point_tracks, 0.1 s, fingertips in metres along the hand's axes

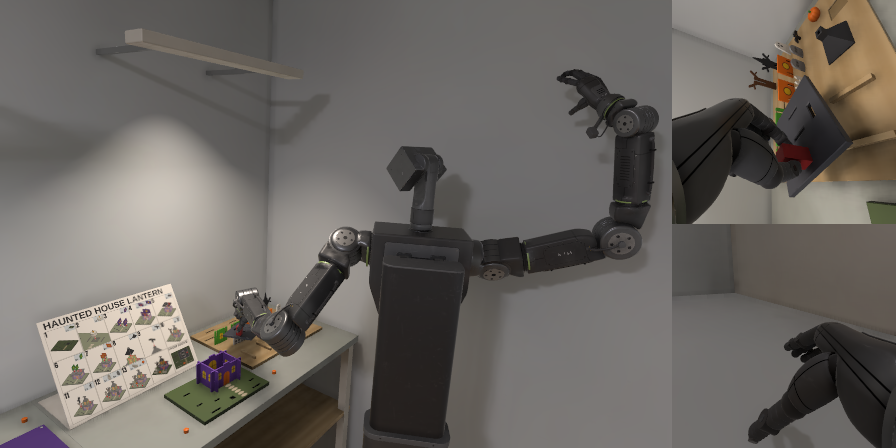R 628 -351 1133, -16 -16 97, -40 -89 -21, 81, tips 13 -10 103, 18 89 104, 3 90 105, -11 90 102, -24 88 86. L -346 375 1502, -45 85 28, -11 26 -96, 6, tips 13 -26 104, 15 -52 106, 6 -38 52, -8 -36 47, -18 -35 43. Base. Camera 818, 6 -98 -21
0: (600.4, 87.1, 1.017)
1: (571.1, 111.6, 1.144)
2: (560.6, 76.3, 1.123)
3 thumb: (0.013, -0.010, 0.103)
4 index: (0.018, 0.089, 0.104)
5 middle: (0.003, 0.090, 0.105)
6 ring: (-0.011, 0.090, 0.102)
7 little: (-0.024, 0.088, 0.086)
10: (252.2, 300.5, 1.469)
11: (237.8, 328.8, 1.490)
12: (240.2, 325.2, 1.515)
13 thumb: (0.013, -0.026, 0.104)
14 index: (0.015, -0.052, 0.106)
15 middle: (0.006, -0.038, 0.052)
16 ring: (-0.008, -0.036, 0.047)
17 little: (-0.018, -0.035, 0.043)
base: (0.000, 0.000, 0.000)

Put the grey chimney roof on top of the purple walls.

0: (600.6, 87.1, 1.017)
1: (571.2, 111.6, 1.144)
2: (560.6, 76.3, 1.123)
10: (250.8, 298.1, 1.469)
11: (236.4, 327.4, 1.482)
12: (237.1, 324.6, 1.502)
13 thumb: (0.016, -0.040, 0.100)
14 index: (0.016, -0.036, 0.100)
